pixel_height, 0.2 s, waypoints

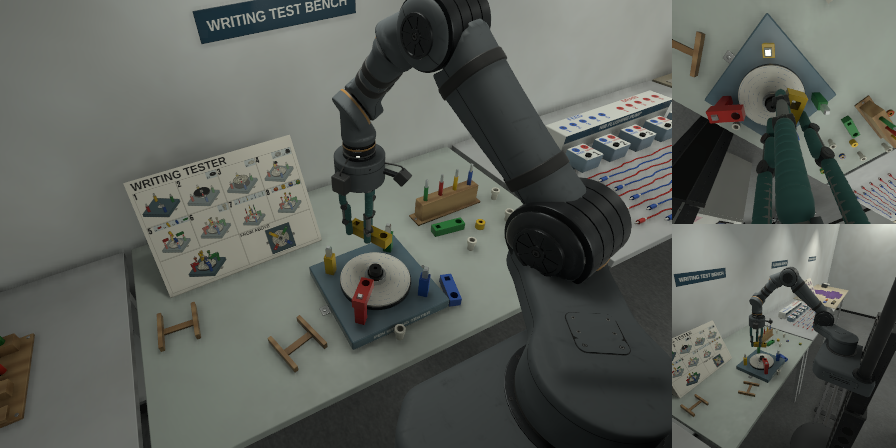R 17 612 670, 0 100 0, -37 0 93, 41. Base. Camera 786, -4 66 75, 100 7 0

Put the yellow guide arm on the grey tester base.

R342232168500472500494 B500500500
